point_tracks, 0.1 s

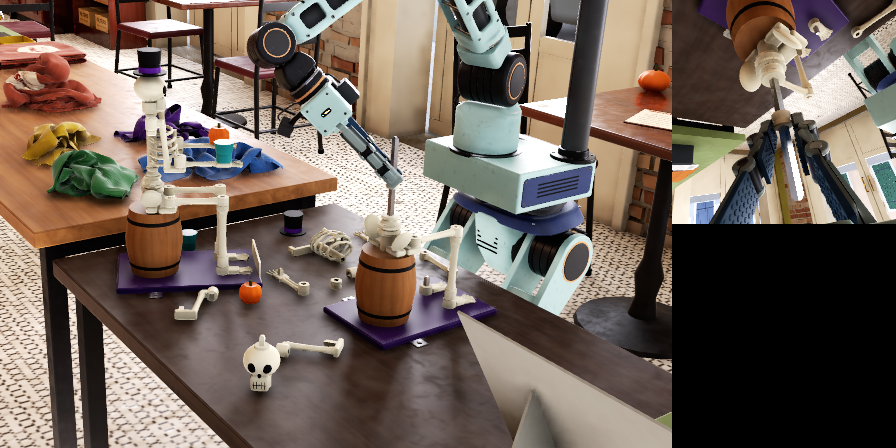R 87 -85 1542, 67 69 27, 0 -36 93, 20. Base. Camera 741, 4 -93 -36
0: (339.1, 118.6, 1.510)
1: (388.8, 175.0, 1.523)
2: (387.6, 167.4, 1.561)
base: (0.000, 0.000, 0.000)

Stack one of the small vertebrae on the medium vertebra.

0: (338.3, 135.0, 1.521)
1: (387.1, 189.1, 1.543)
2: (386.5, 185.2, 1.562)
